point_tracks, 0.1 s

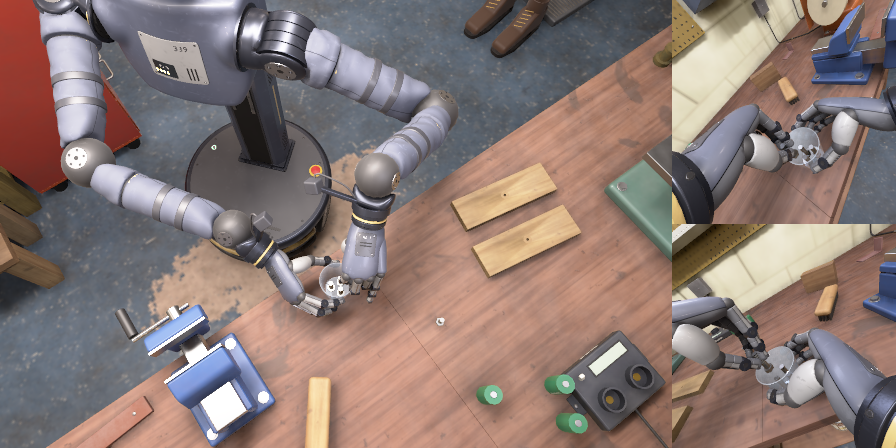R -2 115 986, 90 6 43, 9 94 -33, 58, tips 15 9 124, 21 82 126, 4 82 125, -12 78 122, -27 78 109. L 20 99 947, -13 45 88, 6 -89 46, 1, tips 15 -36 124, 21 -50 125, 4 -54 126, -12 -47 122, -28 -90 109. Camera 1021, -1 -34 -94
0: (275.5, 281.4, 0.934)
1: (332.4, 263.0, 0.999)
2: (336.1, 302.1, 0.973)
3: (0.015, 0.009, 0.124)
4: (0.021, 0.082, 0.126)
5: (0.004, 0.082, 0.125)
6: (-0.012, 0.078, 0.122)
7: (-0.027, 0.078, 0.109)
10: (356.8, 250.1, 0.841)
11: (346.2, 270.7, 0.952)
12: (345.6, 281.2, 0.943)
13: (0.015, -0.036, 0.124)
14: (0.021, -0.050, 0.125)
15: (0.004, -0.054, 0.126)
16: (-0.012, -0.047, 0.122)
17: (-0.028, -0.090, 0.109)

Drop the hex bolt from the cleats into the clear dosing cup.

0: (275.5, 281.4, 0.934)
1: (332.7, 266.5, 0.996)
2: (335.8, 298.3, 0.975)
3: (0.015, 0.018, 0.124)
4: (0.021, 0.077, 0.126)
5: (0.005, 0.079, 0.125)
10: (356.8, 250.0, 0.841)
11: (346.3, 269.1, 0.953)
12: (345.6, 282.6, 0.941)
13: (0.015, -0.032, 0.124)
14: (0.021, -0.054, 0.125)
15: (0.004, -0.057, 0.126)
16: (-0.012, -0.051, 0.122)
17: (-0.028, -0.093, 0.108)
